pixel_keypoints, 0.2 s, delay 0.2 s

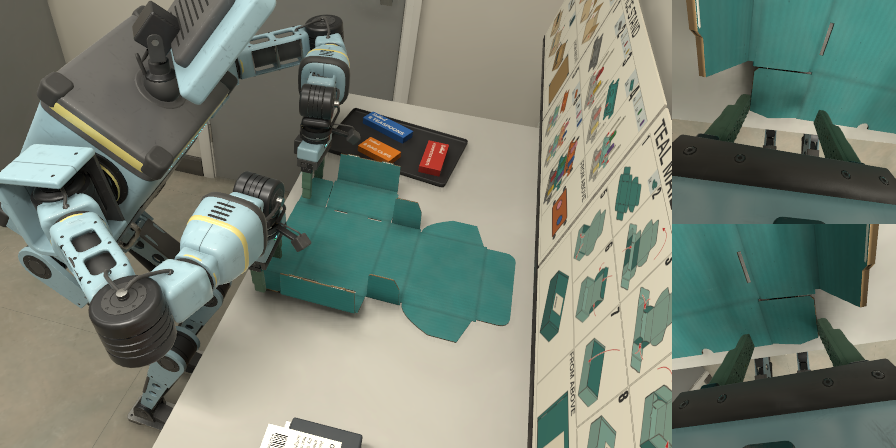R -134 89 1145, -1 67 74, -29 71 -64, 78. L -54 -96 1352, -7 79 61, -28 57 -77, 78. Base. Camera 893, 4 -73 -68

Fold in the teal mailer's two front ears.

R425481484443507486429558504 L476355479466439469477420466
